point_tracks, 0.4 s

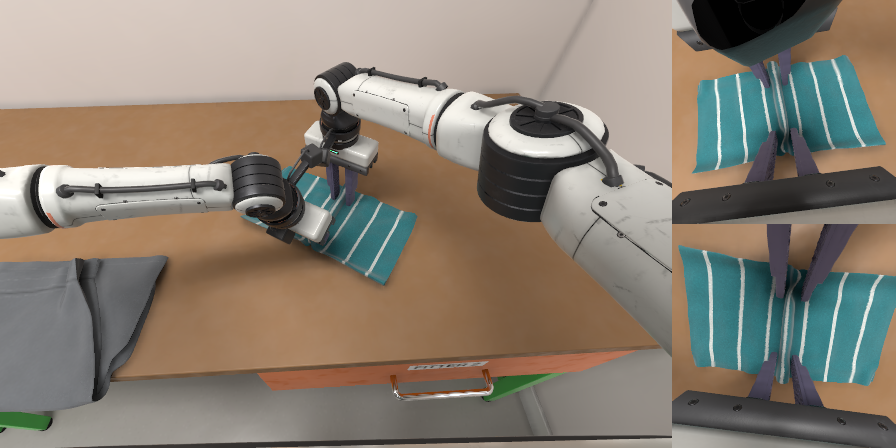R 15 -62 688, 4 55 83, -87 -39 30, 26. L -41 19 622, 21 25 94, 87 39 -30, 25. Base. Head -1 53. Camera 1323, 0 -61 -79
0: (340.3, 155.0, 0.588)
1: (351.0, 198.7, 0.681)
2: (332.6, 191.0, 0.695)
10: (294.5, 216.1, 0.509)
11: (324.3, 237.1, 0.615)
12: (304.8, 228.1, 0.629)
base: (0.000, 0.000, 0.000)
head: (-0.019, 0.920)

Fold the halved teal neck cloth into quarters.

0: (340.0, 157.3, 0.591)
1: (349.9, 199.9, 0.685)
2: (334.0, 193.3, 0.697)
10: (294.8, 217.3, 0.513)
11: (322.8, 238.1, 0.620)
12: (305.7, 230.0, 0.632)
